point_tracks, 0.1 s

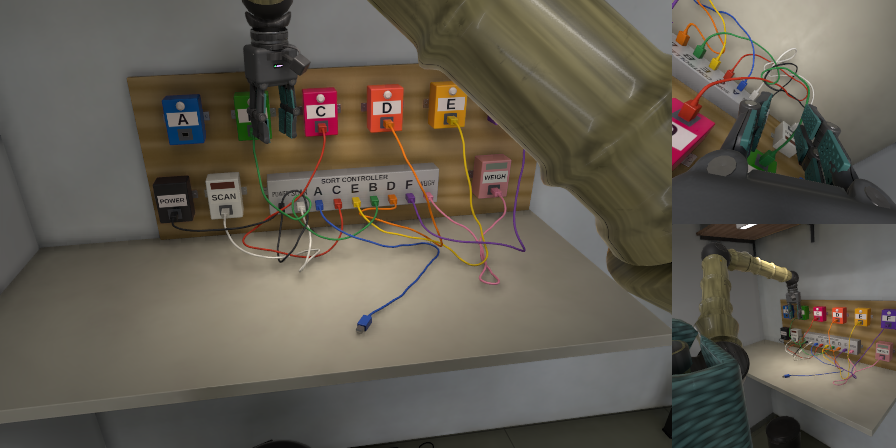R -115 -179 904, -1 87 50, -84 27 -48, 42. Base. Camera 527, -3 -90 -44
0: (269.8, 60.4, 0.844)
1: (288.0, 124.2, 0.918)
2: (258.2, 129.9, 0.889)
base: (0.000, 0.000, 0.000)

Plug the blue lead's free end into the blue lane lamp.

0: (285.2, 77.7, 0.828)
1: (298.5, 140.6, 0.907)
2: (275.0, 149.1, 0.864)
